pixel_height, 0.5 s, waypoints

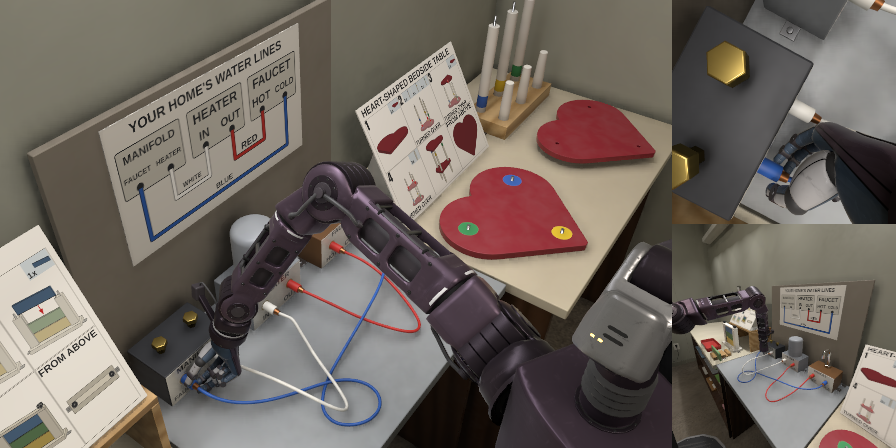R -245 1003 742, -68 55 -48, 39 83 40, 20, tips 13 27 104, 21 60 106, 5 58 105, -8 36 47, -19 35 43. Base. Camera 1056, 0 65 76, 100 0 0

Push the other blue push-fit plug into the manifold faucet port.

R205370115500500500513t499490500i499501500m501504500r500498508l501498506 B500500500
